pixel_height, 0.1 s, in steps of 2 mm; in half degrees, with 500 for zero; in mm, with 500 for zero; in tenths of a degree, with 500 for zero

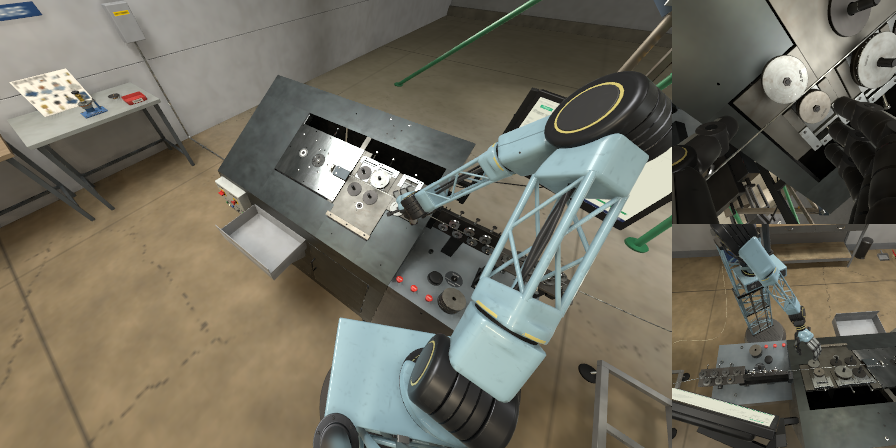R 334 788 707, 19 74 64, -32 -57 75, 103, tips 0 -64 176, 30 62 178, 0 62 178, -30 63 178. Base. Camera 1940, 0 80 61, 100 0 0

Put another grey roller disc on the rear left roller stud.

R413214569500500500499t500500500i500500500m500500500r500500500 B500500500
